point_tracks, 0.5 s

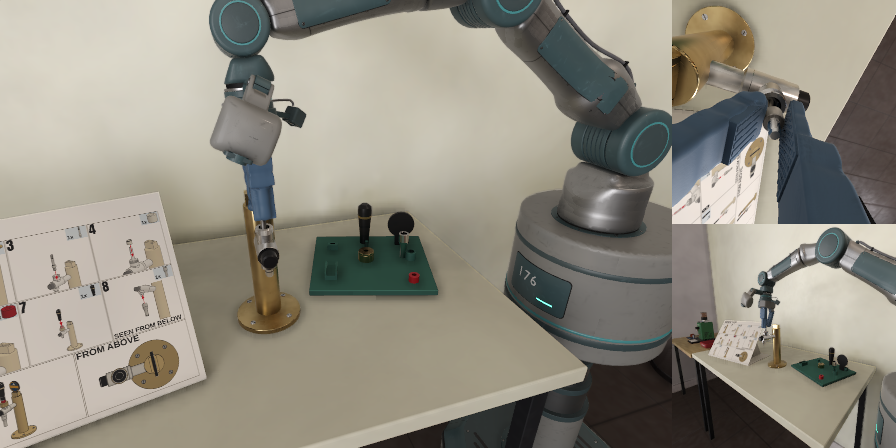R -108 -20 599, 7 95 32, 36 28 -89, 15. Base. Camera 497, -2 -90 -43
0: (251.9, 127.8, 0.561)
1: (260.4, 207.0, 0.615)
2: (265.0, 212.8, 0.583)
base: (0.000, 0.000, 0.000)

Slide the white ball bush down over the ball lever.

0: (252.5, 131.0, 0.562)
1: (259.8, 208.5, 0.623)
2: (266.5, 217.0, 0.578)
